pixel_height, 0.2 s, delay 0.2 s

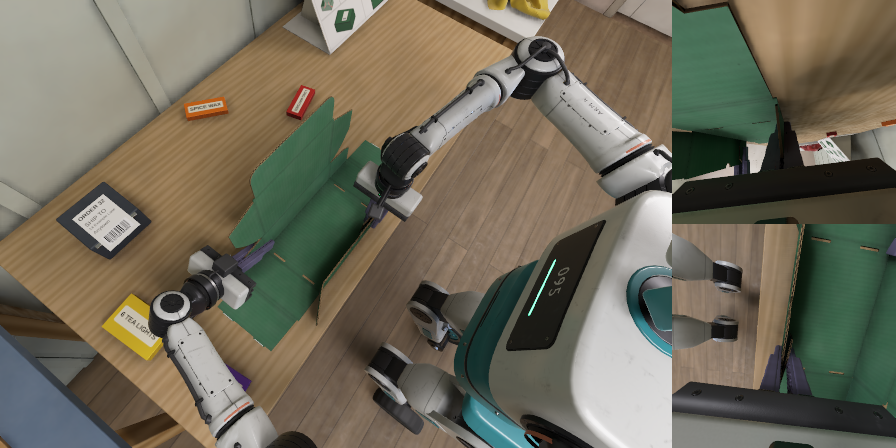R 148 705 313, -3 100 -1, -80 -2 59, 10. L -98 720 248, 50 53 68, -81 0 59, 2. Base. Camera 743, 8 92 39, 100 -9 0

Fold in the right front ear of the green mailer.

R371219038499499500515 L265243022500499501498
